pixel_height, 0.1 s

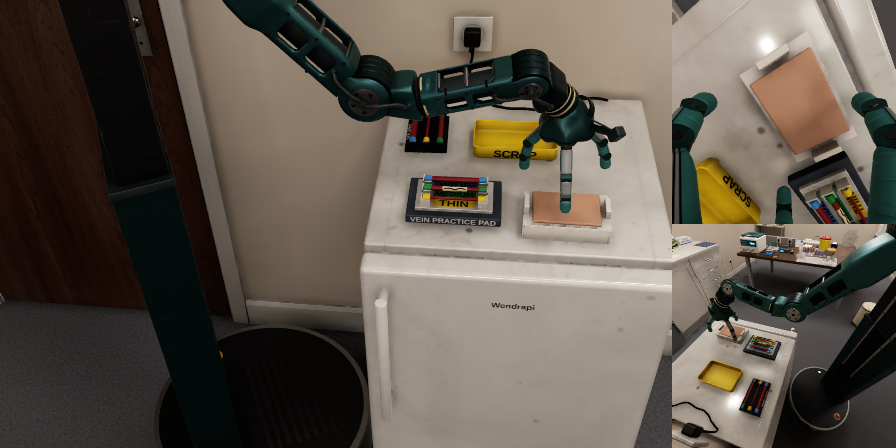R 347 898 1131, 9 100 -2, -94 7 -32, 147, tips 0 -82 153, 71 41 153, -70 41 152. Base. Camera 987, -5 66 75, 100 7 0

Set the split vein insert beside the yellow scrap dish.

R549170097500500500478t500511500i490494500m511494500 B500500500
